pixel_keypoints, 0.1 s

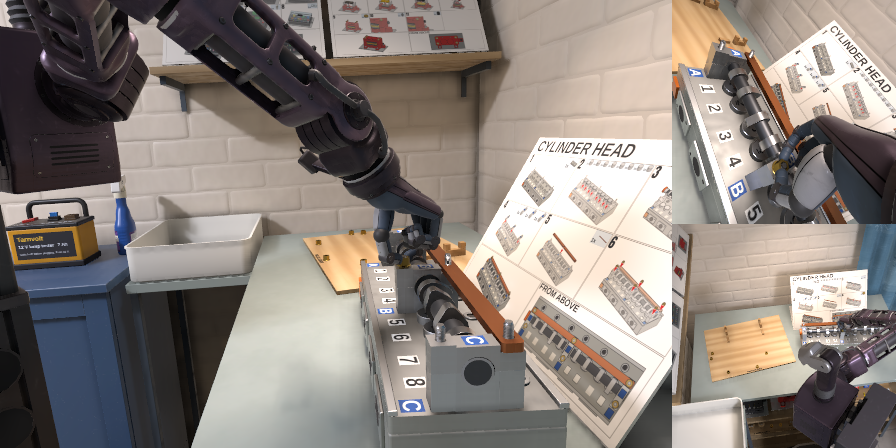R 85 49 536, 5 98 20, 87 -15 48, 3, tips 13 28 90, 18 49 92, 5 38 58, -8 35 52, -18 33 48. Base. Camera 294, -5 -98 -21

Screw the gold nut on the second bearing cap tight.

R566413500562561502573557498t504507497i499494497m500500499l500500500
